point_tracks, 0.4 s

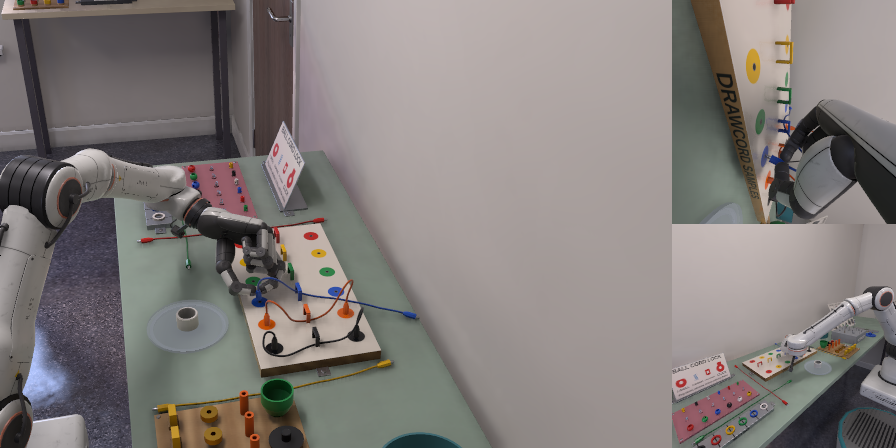R -151 139 1555, 29 90 -33, 94 -20 28, 0, tips 27 53 154, 26 78 157, 9 64 88, -14 62 79, -32 60 72. Base. Camera 1002, 4 -85 -53
0: (244.0, 238.5, 1.595)
1: (254.3, 294.2, 1.552)
2: (264.0, 292.0, 1.558)
3: (0.027, 0.053, 0.154)
4: (0.026, 0.078, 0.157)
5: (0.009, 0.064, 0.088)
6: (-0.014, 0.062, 0.079)
7: (-0.032, 0.060, 0.072)
base: (0.000, 0.000, 0.000)

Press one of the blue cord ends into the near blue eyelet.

0: (246.4, 241.2, 1.593)
1: (256.6, 297.0, 1.551)
2: (266.6, 294.8, 1.556)
3: (0.027, 0.059, 0.151)
4: (0.027, 0.072, 0.155)
6: (-0.015, 0.061, 0.078)
7: (-0.031, 0.060, 0.071)
